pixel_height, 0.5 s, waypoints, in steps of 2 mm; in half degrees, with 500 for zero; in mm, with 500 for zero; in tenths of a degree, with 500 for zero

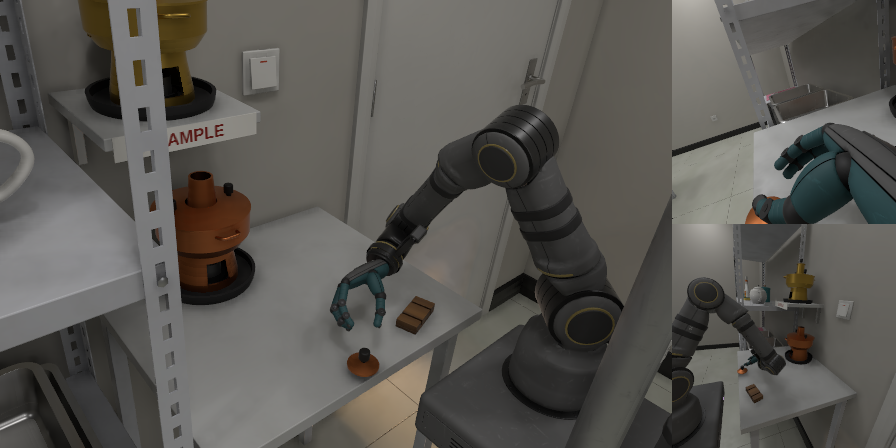R 84 555 676, 12 48 -87, -99 0 -14, 32, tips 12 17 104, 17 61 105, 4 62 105. Base. Camera 1427, 4 49 87, 100 -7 0

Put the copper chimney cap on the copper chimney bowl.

R363350418501500499501t500500500i500500500m500500500 B500500500
